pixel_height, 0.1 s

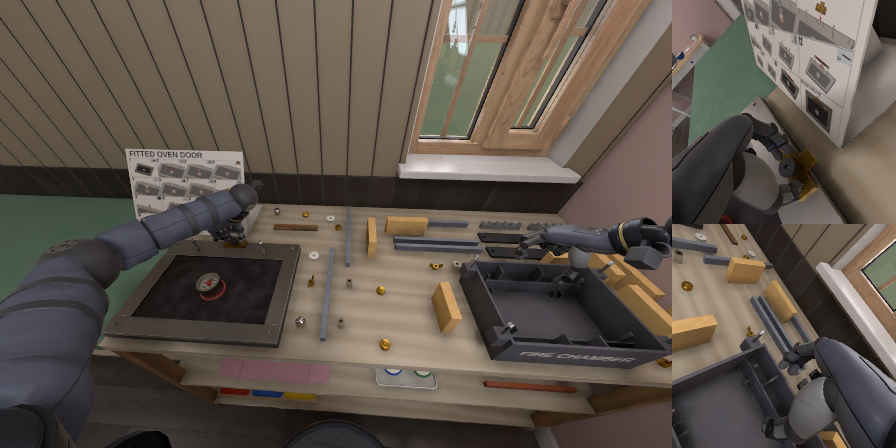R 462 411 312, 0 100 0, -45 0 89, 63, tips 15 8 124, 23 86 126, 6 86 125, -10 40 66, -21 39 60. L -340 535 520, 0 100 1, 97 0 -24, 33, tips 15 -22 124, 24 -71 126, 6 -70 125, -10 -40 66, -21 -39 59. Base. Head 8 42. Camera 596, 0 67 74, 100 0 0

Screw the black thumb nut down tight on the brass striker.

R539265185500500500501t500500500m500500500r500500500l500500500 L233238060499490500500t500501500i500499500m500500500r500500500l500500500 B500500500
